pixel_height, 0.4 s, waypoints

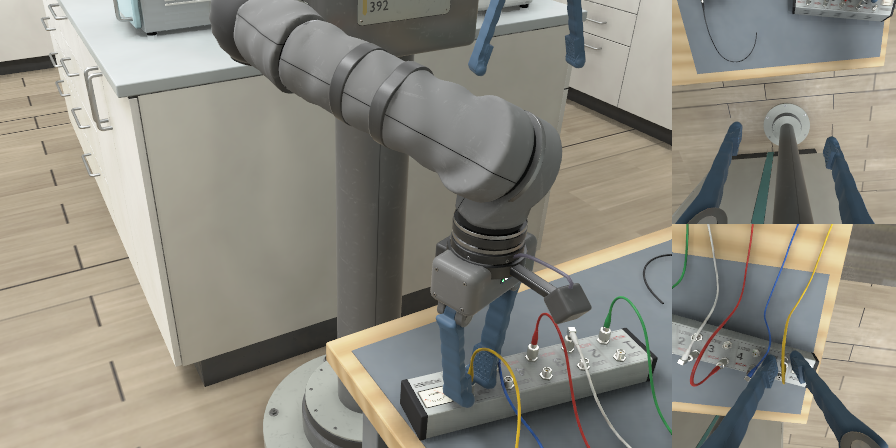R 131 490 505, 0 100 0, -73 0 -68, 20. L 251 284 883, 0 100 0, -98 0 -21, 124. Camera 546, 0 52 86, 100 1 0

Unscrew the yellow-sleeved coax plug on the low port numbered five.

R469380055500616500500 L526060262
